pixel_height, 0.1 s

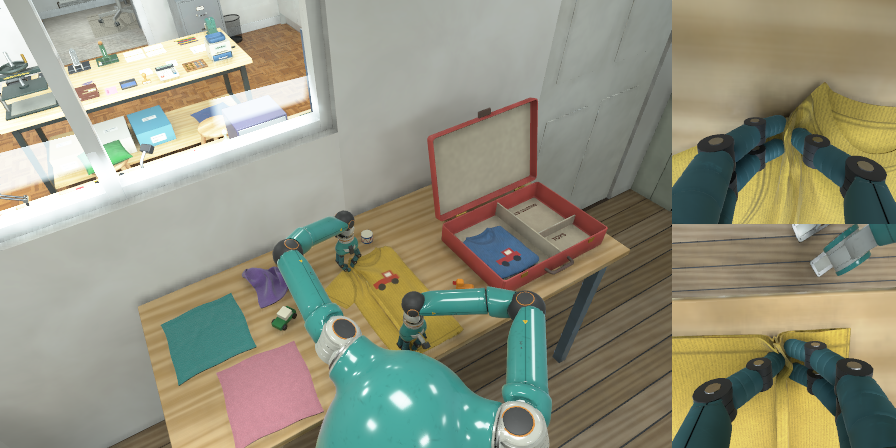R 131 1315 835, 0 100 1, -88 1 -47, 0, tips 0 -8 147, 12 8 148, -12 9 147. L -66 1316 1211, 0 100 0, 88 0 47, 3, tips 0 14 146, 12 -6 147, -12 -6 147. Base. Camera 1334, -6 67 74, 100 9 0

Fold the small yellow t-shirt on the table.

R412348016500500500501t500525486i500483490m500480491 L348265016500500500497t500481491i500515492m500513493 B500500500
